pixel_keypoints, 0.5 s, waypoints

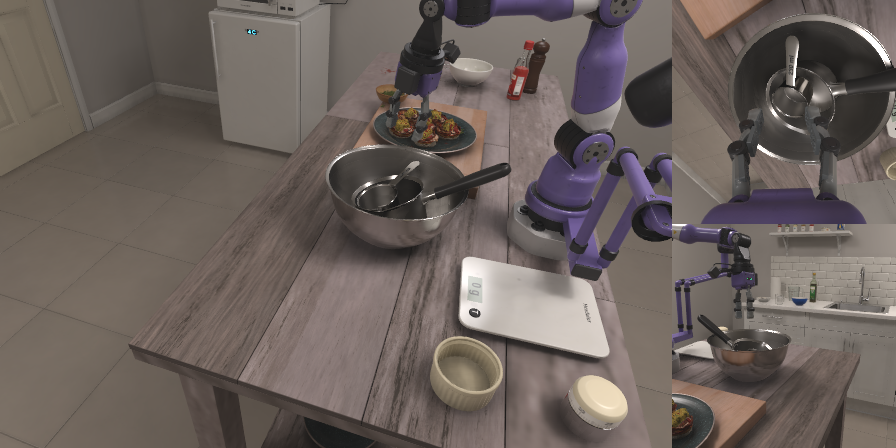R 123 -174 784, -11 69 72, 75 53 -40, 44. Camera 540, 5 -79 -61

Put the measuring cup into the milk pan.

R587251495553336493582361494
